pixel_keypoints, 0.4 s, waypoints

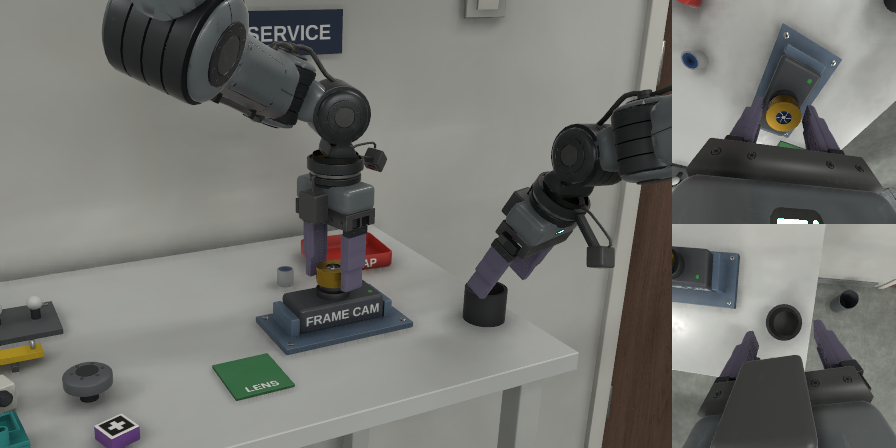R 214 66 1031, -36 69 63, 73 -22 65, 81. L -3 62 1022, -2 94 33, 68 25 -69, 56. Base. Camera 1270, 2 -94 -33

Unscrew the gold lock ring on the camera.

R712478500 L498436500505576516489566485
